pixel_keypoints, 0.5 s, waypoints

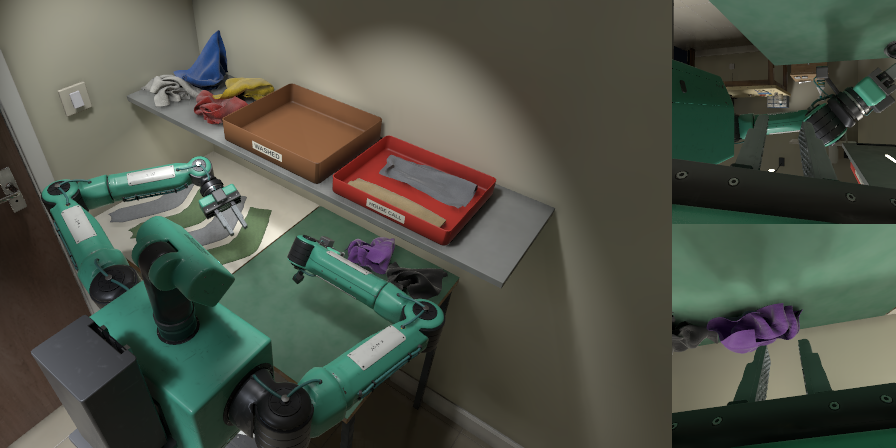R 0 88 1547, 42 6 91, -82 -40 41, 30. L -279 11 1432, 56 79 -25, 81 -47 34, 32. Base. Camera 1960, 3 -75 -66

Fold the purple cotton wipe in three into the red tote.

R475527534501539528489527530 L375463514404499505391508501 B500500500
